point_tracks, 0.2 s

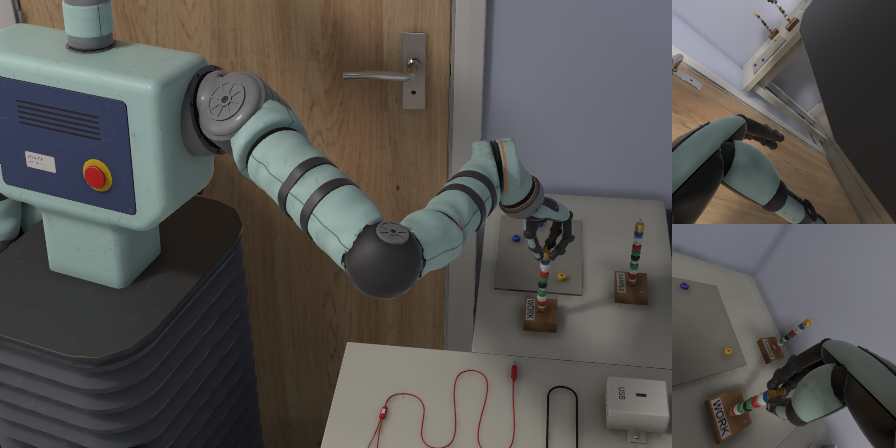R 311 41 1619, 3 82 57, 95 -20 24, 5, tips 11 30 104, 21 46 105, 6 49 106. L -287 -61 1896, 4 82 57, -100 4 2, 81, tips 13 10 103, 18 -89 104, 3 -90 105. Base. Camera 1102, -4 -82 -57
0: (550.8, 182.7, 1.551)
1: (536.3, 252.3, 1.616)
2: (551.3, 248.8, 1.622)
3: (0.011, 0.030, 0.104)
4: (0.021, 0.046, 0.105)
5: (0.006, 0.049, 0.106)
10: (161.1, 128.0, 1.828)
11: (141.4, 189.0, 1.897)
12: (198.9, 186.9, 1.895)
13: (0.013, 0.010, 0.103)
14: (0.018, -0.089, 0.104)
15: (0.003, -0.090, 0.105)
base: (0.000, 0.000, 0.000)

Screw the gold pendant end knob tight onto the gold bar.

0: (550.9, 181.8, 1.552)
1: (537.7, 249.1, 1.622)
2: (551.3, 250.1, 1.619)
3: (0.016, 0.043, 0.100)
4: (0.019, 0.039, 0.102)
5: (0.005, 0.041, 0.102)
10: (161.3, 127.9, 1.828)
11: (141.5, 188.9, 1.897)
12: (199.0, 186.9, 1.895)
base: (0.000, 0.000, -0.001)
